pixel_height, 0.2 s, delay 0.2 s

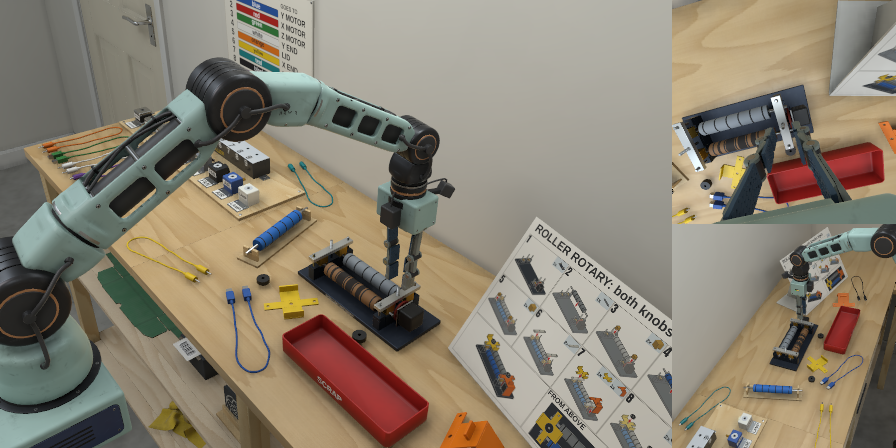R 138 765 972, 0 100 -1, 65 -1 -76, 30. Base. Camera 888, 1 56 83, 100 -2 0

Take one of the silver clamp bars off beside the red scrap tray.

R399275115502501500500 B500500500
